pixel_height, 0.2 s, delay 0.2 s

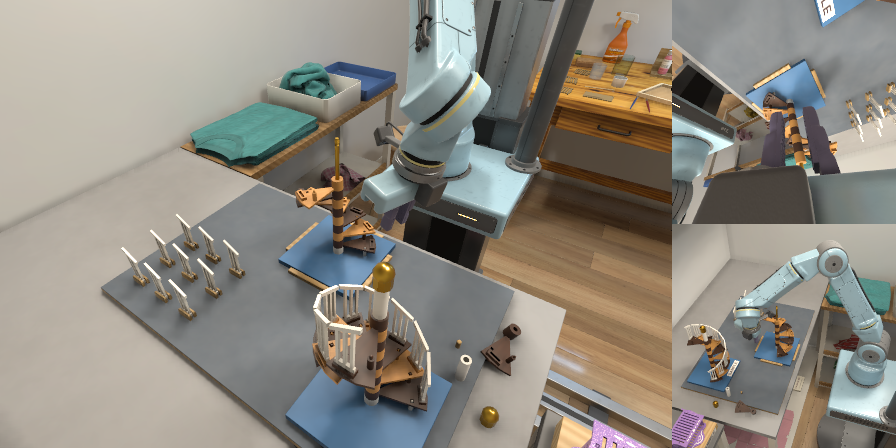R 92 356 450, -16 98 10, -80 -6 -60, 19. Base. Camera 566, -1 64 77, 100 1 0

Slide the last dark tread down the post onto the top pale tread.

R455271148505490508500
